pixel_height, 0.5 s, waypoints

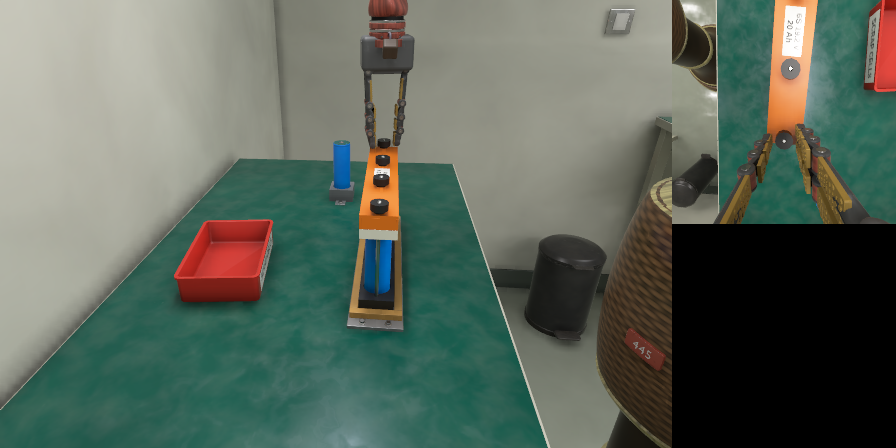R 91 243 861, 1 100 0, -100 1 -1, 34. Base. Camera 444, -1 45 89, 100 1 0

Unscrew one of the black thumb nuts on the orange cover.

R383134201502628500500 B500500500
